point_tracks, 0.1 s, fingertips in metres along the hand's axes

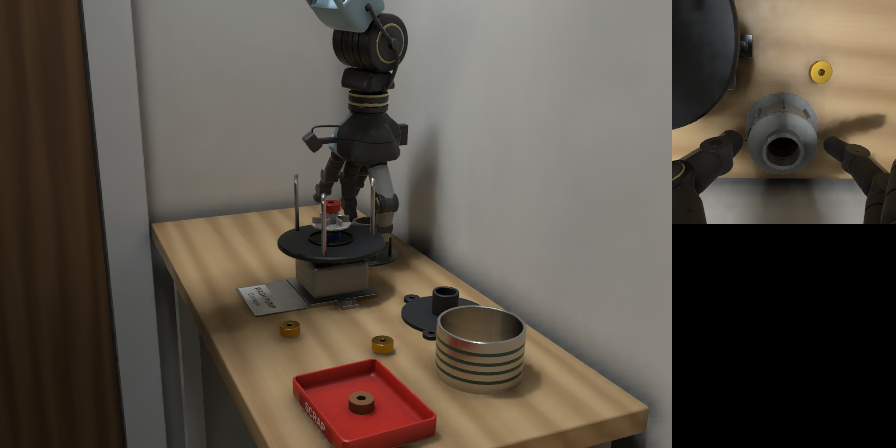R 45 -2 1162, -1 94 34, -37 -32 87, 87, tips 0 -57 176, 30 122 159, 0 54 178, -30 124 157. Camera 409, 0 -95 -31
0: (366.0, 146.5, 1.121)
1: (378.3, 233.0, 1.115)
2: (350.7, 210.8, 1.209)
3 thumb: (0.000, -0.057, 0.176)
4 index: (0.030, 0.122, 0.159)
5 middle: (0.000, 0.054, 0.178)
6 ring: (-0.030, 0.124, 0.157)

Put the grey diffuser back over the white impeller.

0: (366.3, 146.7, 1.121)
1: (378.3, 232.9, 1.117)
2: (351.2, 211.1, 1.208)
3 thumb: (0.000, -0.055, 0.176)
4 index: (0.030, 0.124, 0.157)
5 middle: (0.000, 0.052, 0.178)
